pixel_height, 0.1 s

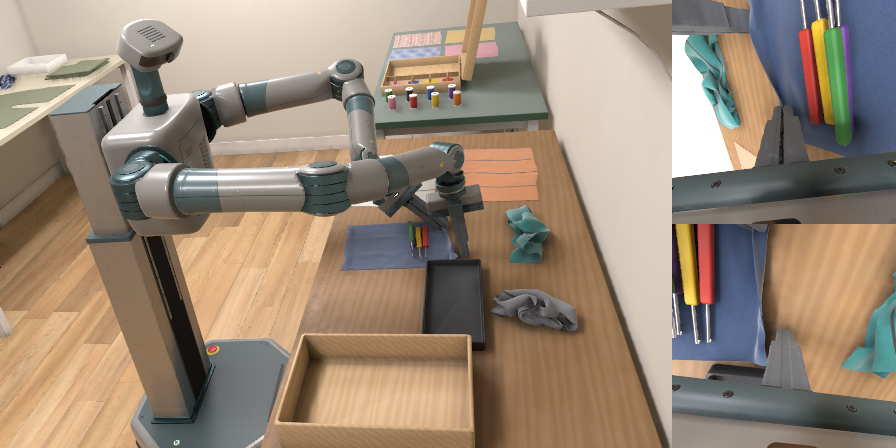R 208 881 1323, 14 99 -2, 99 -14 -9, 0. L 168 876 1455, 71 69 -12, -69 72 11, 2. Base. Camera 895, -7 50 86, 99 13 0

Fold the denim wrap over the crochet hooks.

R463249014500500500501 L440222022500500500498 B500500500
